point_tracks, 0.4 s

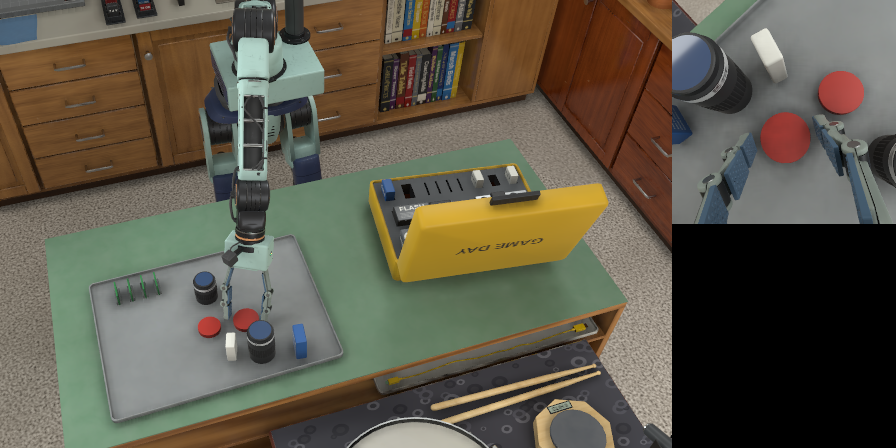R -201 196 1681, -9 92 39, -98 -15 11, 70. Base. Camera 2294, 2 -67 -74
0: (247.5, 262.8, 1.634)
1: (264.6, 314.2, 1.676)
2: (225.5, 307.8, 1.686)
base: (0.000, 0.000, 0.000)

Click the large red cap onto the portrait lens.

0: (248.3, 263.9, 1.637)
1: (259.9, 314.4, 1.680)
2: (230.4, 309.4, 1.687)
